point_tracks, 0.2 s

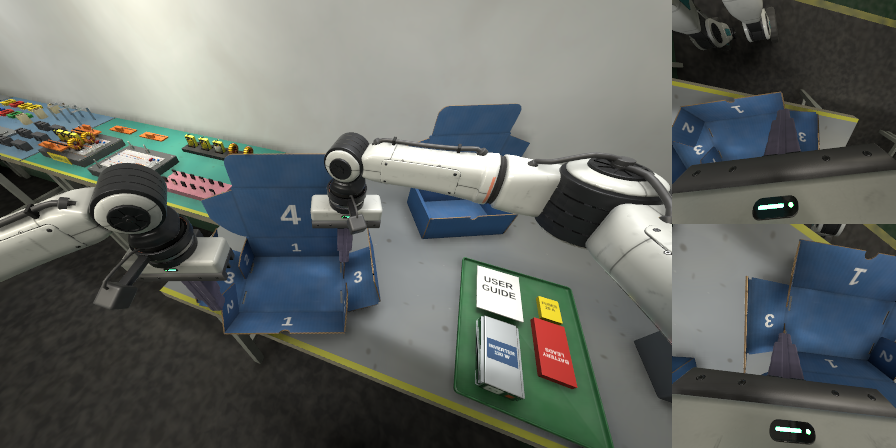R 19 72 577, 0 68 73, -100 0 0, 0. L -224 146 464, 0 67 74, -100 1 -1, 0. Base. Head 0 47. Camera 561, 0 -68 -73
0: (344.6, 218.3, 0.489)
1: (347.4, 254.1, 0.577)
2: (338.8, 254.1, 0.577)
10: (187.2, 266.2, 0.375)
11: (210.1, 301.1, 0.464)
12: (220.8, 301.0, 0.464)
base: (0.000, 0.000, 0.000)
head: (-0.005, 0.820)

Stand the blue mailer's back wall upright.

0: (344.8, 219.9, 0.495)
1: (347.6, 255.1, 0.583)
2: (339.1, 255.1, 0.583)
10: (184.9, 273.2, 0.377)
11: (207.8, 307.3, 0.465)
12: (218.6, 307.2, 0.465)
